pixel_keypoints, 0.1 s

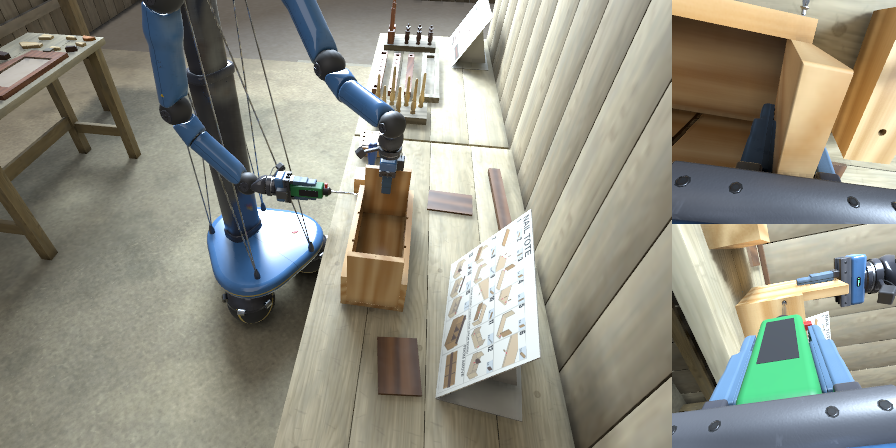R -75 -113 1426, 99 10 -13, -1 -73 -68, 46. L 159 -117 1365, 1 72 69, 17 -68 71, 20. Base. Camera 993, -1 -72 -69

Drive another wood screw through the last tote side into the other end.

R446442496482457495481437500 L549400506547444501547449511 B500500500
